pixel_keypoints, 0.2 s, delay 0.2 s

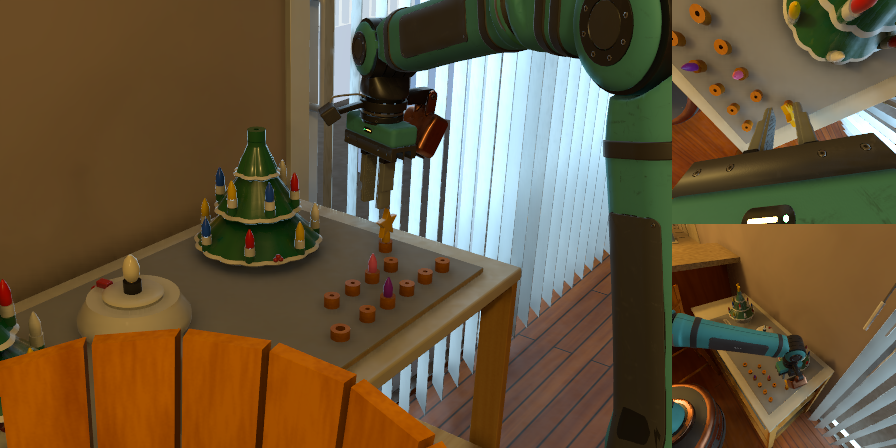R 59 -41 1364, -6 93 37, -59 -33 73, 26. Camera 613, 2 -92 -40

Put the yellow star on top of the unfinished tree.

R553348514562467519537456513
